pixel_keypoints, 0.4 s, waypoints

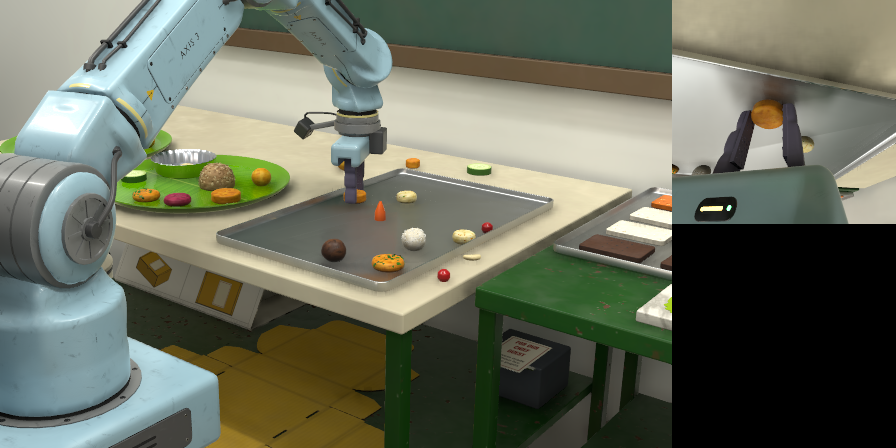R 32 -56 1460, 0 95 32, 26 -31 92, 34. Camera 435, 0 -95 -32

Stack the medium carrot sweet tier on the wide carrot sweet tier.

R520303494516426495524414493
